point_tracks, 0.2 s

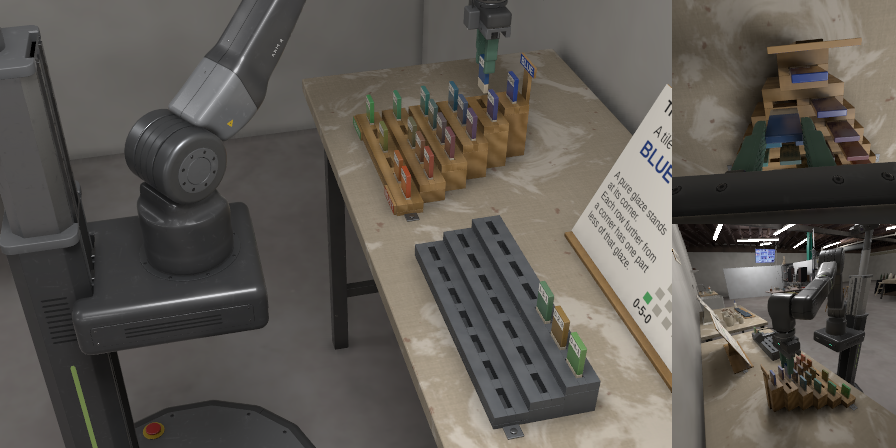R 288 -312 1749, 2 81 59, 20 58 -79, 35. Base. Camera 1802, -3 -80 -59
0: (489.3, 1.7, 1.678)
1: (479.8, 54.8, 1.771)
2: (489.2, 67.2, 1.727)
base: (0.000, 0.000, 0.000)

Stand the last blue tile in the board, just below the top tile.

0: (488.2, 7.5, 1.684)
1: (479.8, 61.1, 1.773)
2: (487.5, 71.4, 1.737)
